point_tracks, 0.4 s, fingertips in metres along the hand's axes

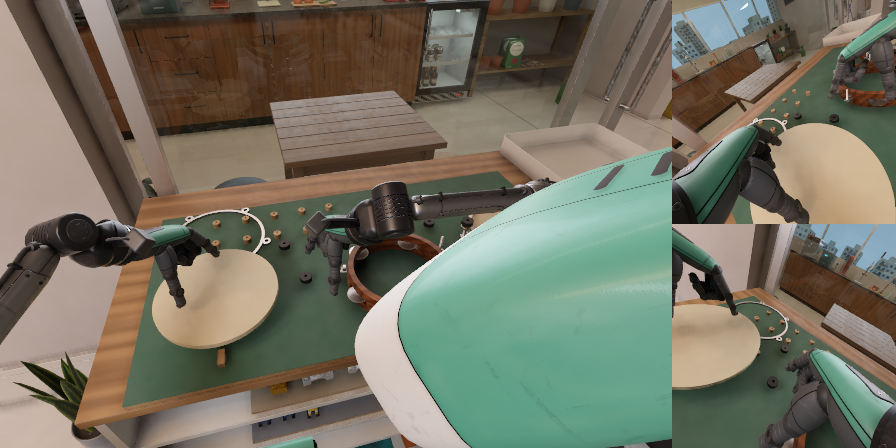R -28 78 653, -23 80 55, -45 -59 67, 66, tips 15 -9 124, 15 100 126, 7 44 74, -10 40 66, -22 39 60. L -244 90 633, 29 74 61, -29 67 -68, 67, tips 15 9 124, 15 -103 125, 7 -44 74, -10 -40 66, -21 -39 60. Base. Camera 569, -1 -77 -64
0: (334.7, 211.7, 0.587)
1: (329.8, 281.9, 0.625)
2: (310.0, 250.3, 0.682)
3 thumb: (0.015, -0.009, 0.124)
4 index: (0.015, 0.100, 0.126)
5 middle: (0.007, 0.044, 0.074)
6 ring: (-0.010, 0.040, 0.066)
7 little: (-0.022, 0.039, 0.060)
10: (157.2, 223.5, 0.560)
11: (183.0, 293.5, 0.603)
12: (210.5, 255.5, 0.662)
13 thumb: (0.015, 0.009, 0.124)
14 index: (0.015, -0.103, 0.125)
15 middle: (0.007, -0.044, 0.074)
16 ring: (-0.010, -0.040, 0.066)
17 little: (-0.021, -0.039, 0.060)
base: (0.000, 0.000, 0.000)

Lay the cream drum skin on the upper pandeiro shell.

0: (304.7, 214.7, 0.587)
1: (294.1, 284.9, 0.621)
2: (283.9, 251.8, 0.683)
4 index: (0.015, 0.103, 0.124)
5 middle: (0.007, 0.044, 0.073)
7 little: (-0.021, 0.039, 0.060)
10: (117.6, 235.6, 0.545)
11: (157.8, 303.3, 0.589)
12: (174.6, 263.6, 0.654)
13 thumb: (0.015, 0.008, 0.124)
17 little: (-0.021, -0.039, 0.059)
